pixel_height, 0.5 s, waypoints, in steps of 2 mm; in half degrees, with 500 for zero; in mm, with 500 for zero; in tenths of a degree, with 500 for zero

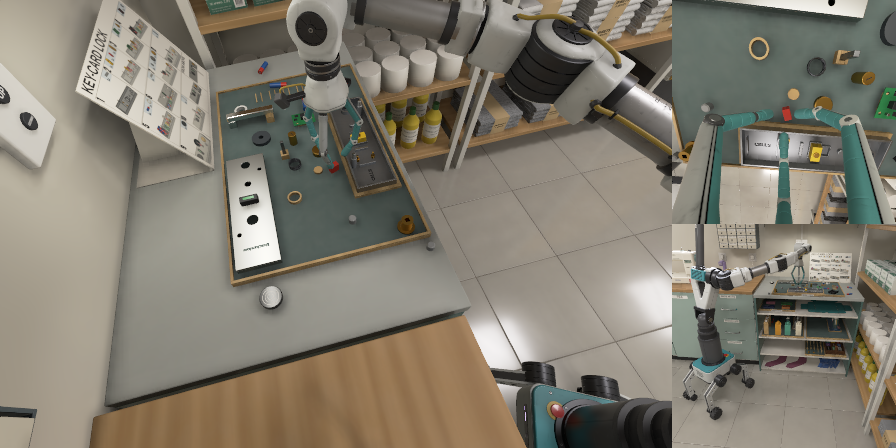R -45 539 521, 0 100 0, 18 0 98, 38, tips 0 -25 199, 21 13 199, -22 13 199. Base. Camera 1466, -6 84 53, 100 7 0

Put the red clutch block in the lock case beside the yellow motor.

R333156460500431500501t500500500i500500500m500500500
